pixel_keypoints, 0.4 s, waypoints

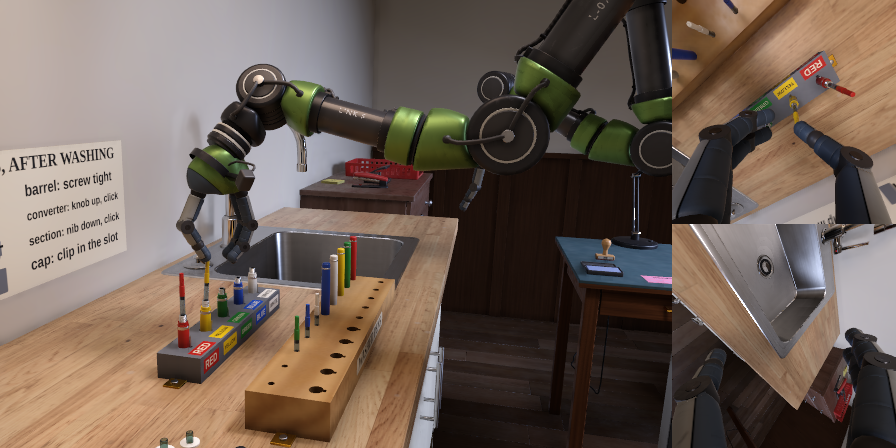R 258 -104 1360, -58 58 57, -53 -80 28, 126, tips 0 -75 146, 12 74 147, -12 74 147. L -173 40 850, -5 98 19, -83 6 -56, 22, tips 0 19 145, 12 -18 147, -12 -20 146. Base. Camera 365, 2 -98 -20

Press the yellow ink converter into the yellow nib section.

R644382500626469500590396500i500500500m500500500 L388410482378536487401532482t500494498i500508498m500508498 B500500500
